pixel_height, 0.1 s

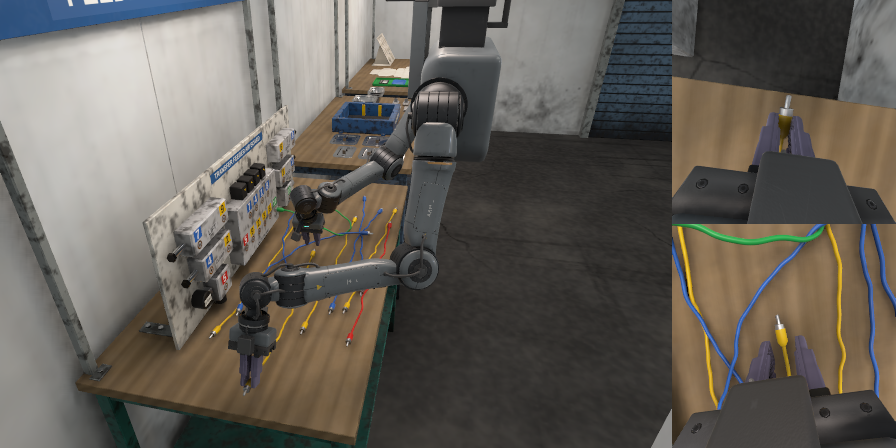R -93 798 1291, 8 93 37, 98 0 -20, 26. L -208 803 705, -10 92 -38, -97 0 26, 14. Base. Camera 871, -1 49 87, 100 2 0

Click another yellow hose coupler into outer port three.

R312239073500500500497 L249379069500500500486 B500500500
